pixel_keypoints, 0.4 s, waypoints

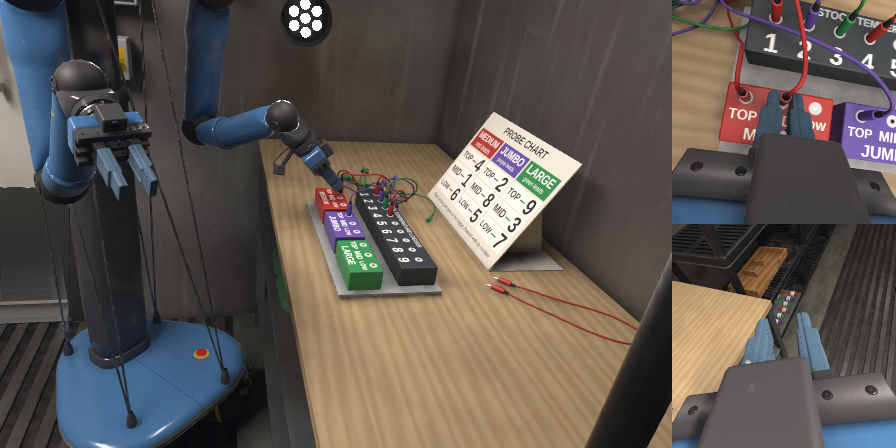R -258 -50 658, 54 70 -46, -78 21 -60, 27. L 2 -101 1299, 57 67 48, 20 46 -87, 10. Base. Camera 581, 10 -89 -44

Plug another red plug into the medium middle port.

R269355499 L472391502500445505499440498 B500500500
